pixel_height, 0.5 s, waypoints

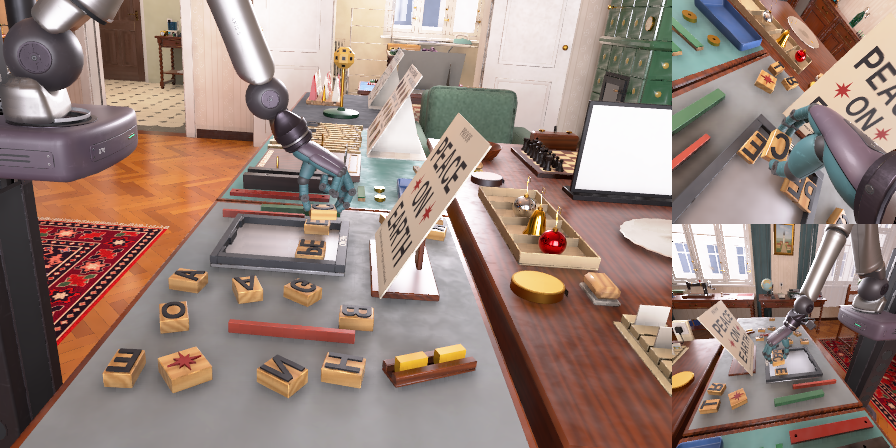R -6 357 1020, -1 100 1, 99 1 15, 47, tips 15 16 124, 24 77 126, 6 77 125, -10 43 56, -22 42 51. Base. Camera 434, 2 36 93, 100 -5 0

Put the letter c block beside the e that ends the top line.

R316211065499523500485t501512499i500495499m500494499r500500500l501499501 B500500500
